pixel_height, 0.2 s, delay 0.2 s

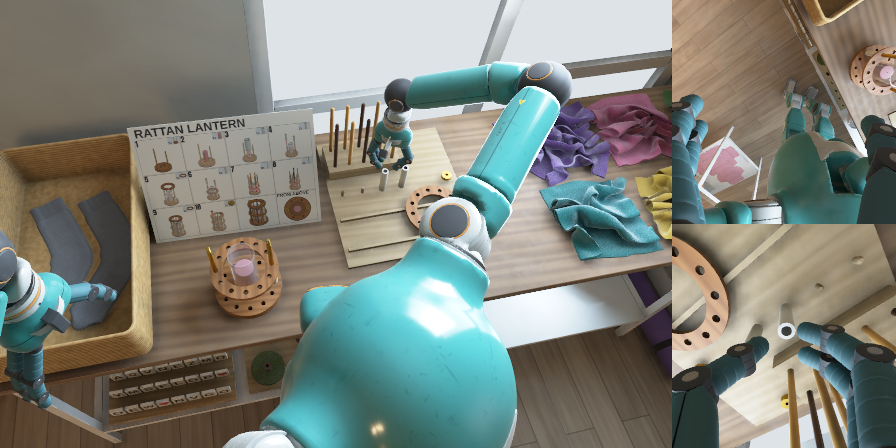R 169 1039 818, 0 100 0, -94 0 34, 23, tips 0 -21 145, 12 19 147, -12 19 147. L -317 666 219, 0 100 1, 39 -1 92, 126, tips 0 75 145, 12 -74 147, -12 -74 147. Base. Camera 1162, 3 85 52, 100 -4 0

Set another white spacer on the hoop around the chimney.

R387164117500500500501t500499500i500500500m500501500 L072342496 B500500500
